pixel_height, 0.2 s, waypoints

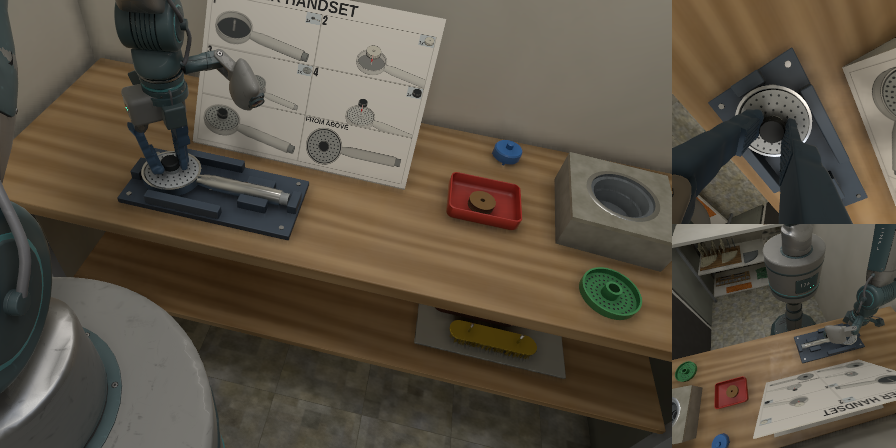R -221 591 660, 1 100 0, 86 0 50, 27. Base. Camera 642, 7 74 67, 100 -9 0

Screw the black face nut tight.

R177160050500501500523 B500500500
